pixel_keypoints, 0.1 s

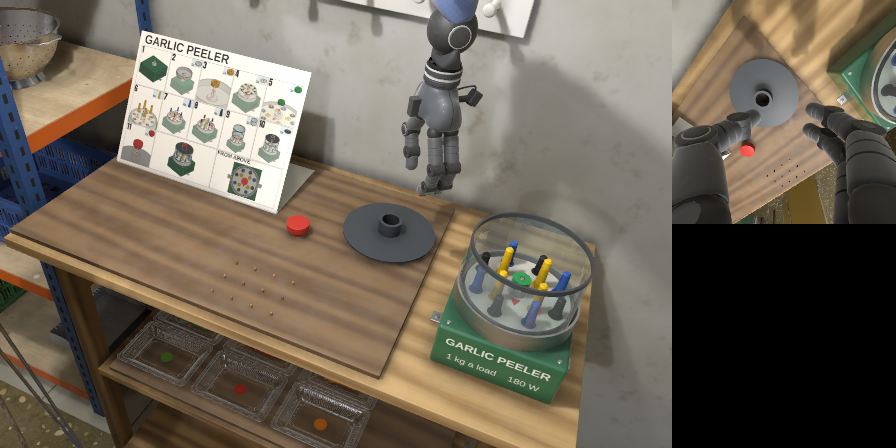R 157 -93 1014, -8 78 63, 32 61 -72, 58, tips 0 -43 176, 15 37 178, -15 38 178. Camera 752, 7 -78 -63

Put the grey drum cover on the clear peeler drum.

R588342524568411520585444525t500502500i500502500m500501500
